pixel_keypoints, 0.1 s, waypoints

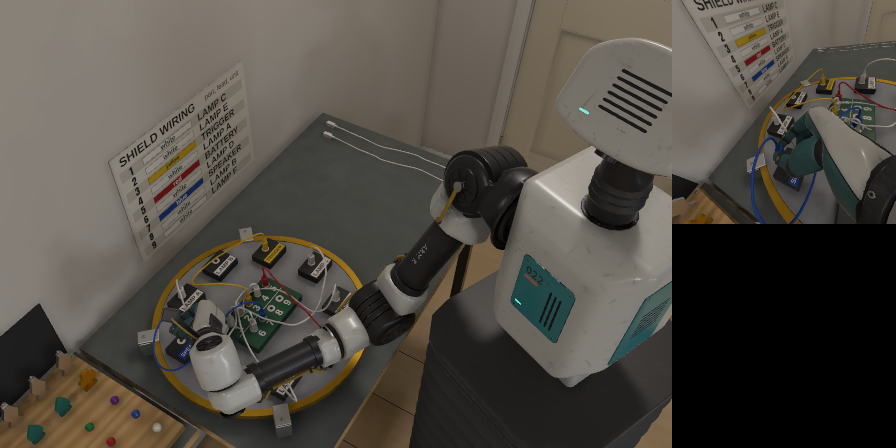R -306 196 1231, -71 26 66, 37 -66 65, 0, tips 16 35 124, 16 56 125, 7 45 62, -10 43 56, -22 42 51. Base. Camera 1142, 0 -69 -72

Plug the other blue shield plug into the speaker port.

R379637506342657507346648504t502524491i505476489m500500500r500500500l501499501 B500500500
